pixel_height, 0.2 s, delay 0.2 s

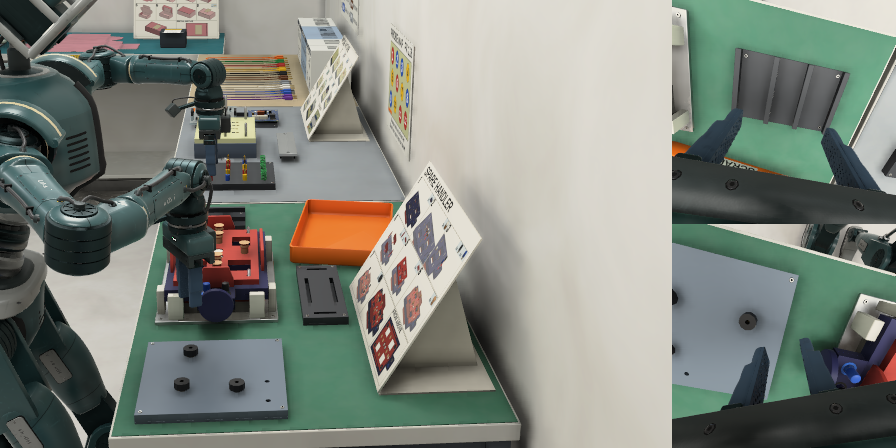R -236 674 1490, 0 100 0, -53 0 85, 34. L -271 624 2102, 2 100 0, -7 0 100, 86. Base. Camera 763, 1 34 94, 100 -2 0

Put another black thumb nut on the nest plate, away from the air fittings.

R189324056500494500500 L211163138500500500500 B500500500
